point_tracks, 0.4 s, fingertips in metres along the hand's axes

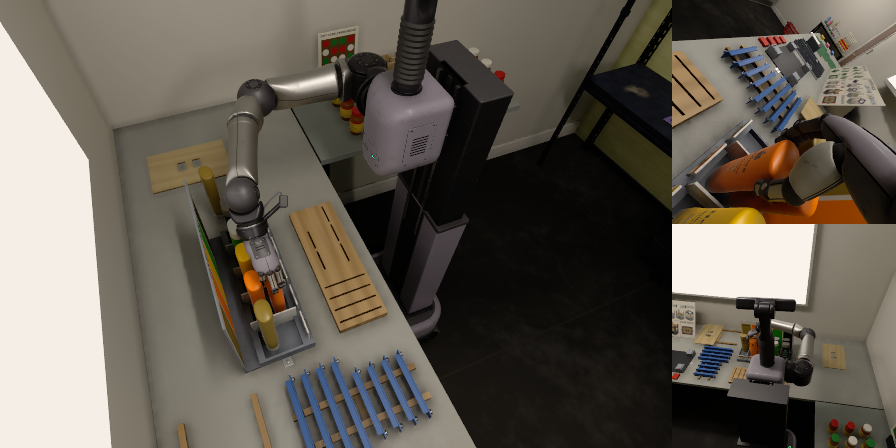R -140 116 917, -2 60 80, 40 73 -55, 44, tips 13 10 105, 20 65 105, 5 68 105, -9 36 47. Base. Camera 955, 1 -60 -80
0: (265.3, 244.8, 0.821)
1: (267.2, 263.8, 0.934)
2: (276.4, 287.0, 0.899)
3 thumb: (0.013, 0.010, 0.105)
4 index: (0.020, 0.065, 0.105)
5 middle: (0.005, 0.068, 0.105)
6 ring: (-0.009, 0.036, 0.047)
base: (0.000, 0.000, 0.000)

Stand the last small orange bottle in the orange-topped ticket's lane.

0: (265.3, 245.0, 0.821)
1: (266.5, 262.5, 0.937)
2: (277.0, 288.8, 0.897)
3 thumb: (0.013, 0.005, 0.104)
4 index: (0.020, 0.071, 0.105)
5 middle: (0.005, 0.073, 0.105)
